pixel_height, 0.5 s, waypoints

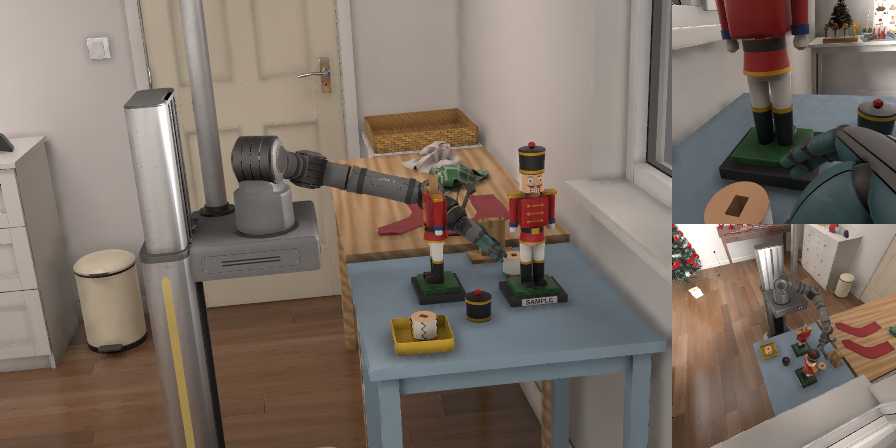R 335 751 1943, 75 66 -2, -2 0 -100, 75, tips 13 -4 105, 18 84 106, 3 83 106. Base. Camera 822, -2 32 95, 100 8 0

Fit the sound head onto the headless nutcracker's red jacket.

R512259042500500500501t500500500i500500500m500500500 B500500500
